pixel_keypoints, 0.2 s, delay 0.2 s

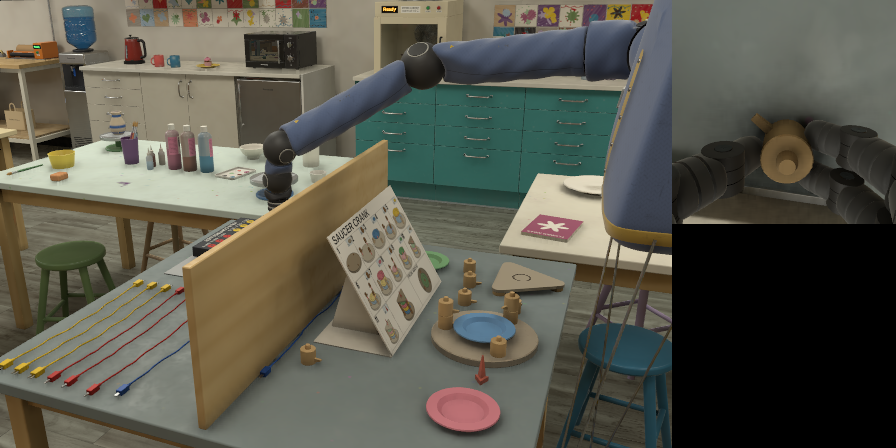R -149 129 1897, 2 94 33, -29 33 -90, 23, tips 0 -24 176, 15 23 178, -15 20 178. Base. Camera 786, -2 -94 -34

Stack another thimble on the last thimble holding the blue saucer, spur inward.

R443468486446528483443533490t500510497i500493498m500492497 B500500500
